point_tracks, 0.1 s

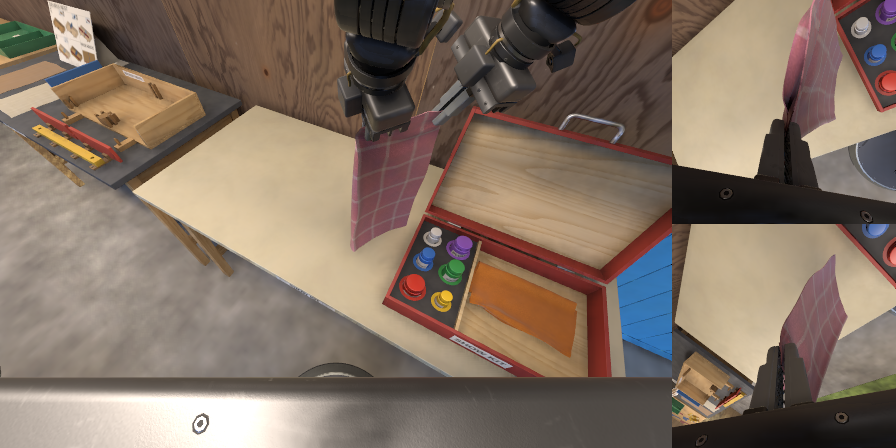R 175 -184 420, -33 28 90, 32 93 -17, 4. L 54 -149 395, 6 17 98, 31 93 -18, 3. Base. Head 0 54. Camera 682, 0 -59 -81
0: (507.4, 49.3, 0.312)
1: (436.6, 107.8, 0.423)
2: (442.1, 120.0, 0.418)
10: (377.9, 70.5, 0.277)
11: (371.8, 135.0, 0.393)
12: (366.9, 122.5, 0.397)
base: (0.000, 0.000, 0.000)
head: (0.000, 0.942)

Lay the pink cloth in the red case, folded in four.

0: (508.7, 49.3, 0.311)
1: (437.1, 107.3, 0.422)
2: (443.1, 120.7, 0.417)
10: (379.0, 70.6, 0.276)
11: (372.4, 134.9, 0.392)
12: (367.7, 122.9, 0.396)
base: (0.000, 0.000, -0.119)
